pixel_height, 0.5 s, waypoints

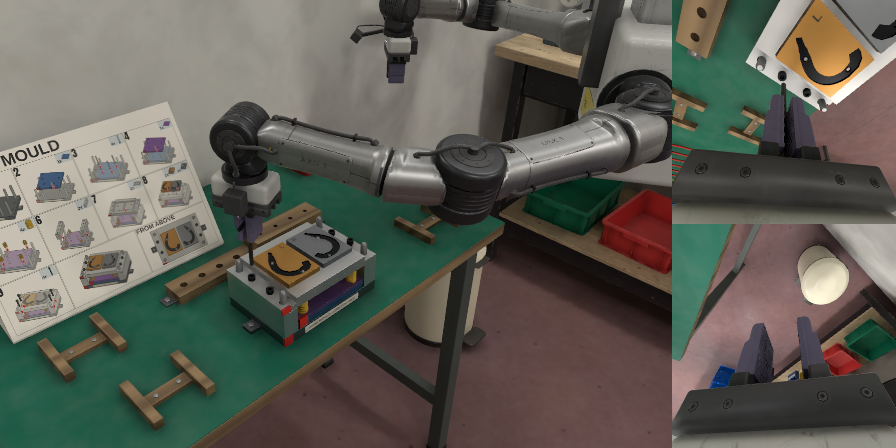R 151 567 1499, 0 100 -1, -4 1 100, 28. L -135 574 831, 0 100 2, 94 1 -33, 6. Base. Camera 754, 0 56 83, 100 -1 0

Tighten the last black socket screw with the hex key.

R394075187 L271221181501377500494 B500500500
